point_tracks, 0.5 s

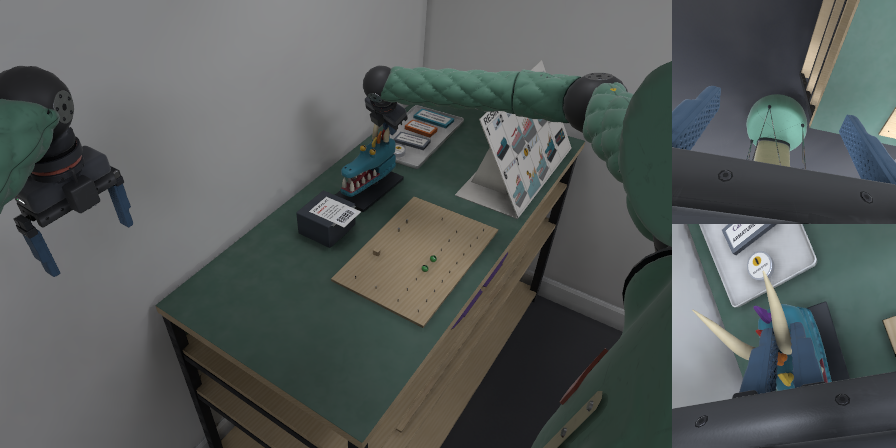R 150 -268 1572, 20 36 91, 69 61 -39, 14. L -341 23 778, 4 76 64, 58 -54 61, 110. Base. Camera 1007, -4 -76 -65
0: (383.8, 103.1, 1.463)
1: (384.5, 123.7, 1.579)
2: (393.3, 130.2, 1.566)
10: (57.6, 168.1, 0.701)
11: (126.4, 214.9, 0.818)
12: (46.3, 267.5, 0.739)
base: (0.000, 0.000, 0.000)

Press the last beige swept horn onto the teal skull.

0: (383.7, 100.6, 1.459)
1: (386.2, 122.8, 1.572)
2: (391.5, 126.7, 1.564)
10: (57.3, 168.1, 0.701)
11: (126.2, 214.9, 0.817)
12: (46.0, 267.5, 0.738)
